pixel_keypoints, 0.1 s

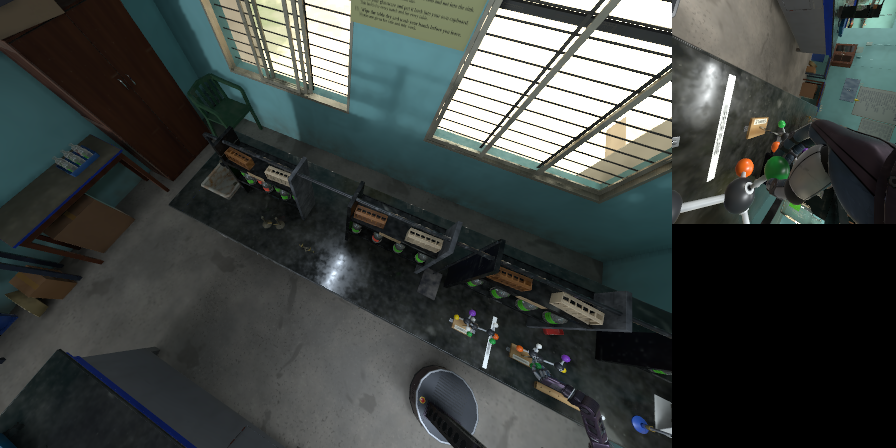R 1107 783 1225, 8 -51 86, -99 7 13, 23, tips 12 21 104, 21 56 106, 5 56 105, -9 36 47, -18 35 43. Base. Camera 1694, -1 -39 -92

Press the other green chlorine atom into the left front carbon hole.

R715747504702711505696711503t502518495i498489497m500493498
